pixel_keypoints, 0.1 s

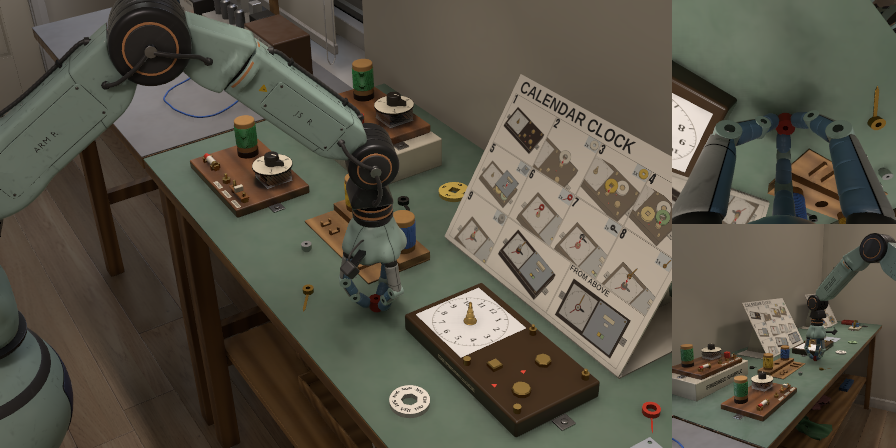R 64 113 1537, 6 83 56, -58 -42 70, 17, tips 0 -15 146, 16 9 147, -14 7 147. Camera 979, -6 -83 -56

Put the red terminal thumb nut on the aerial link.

R531485496539587499530577493t500508496i489494494m510496495
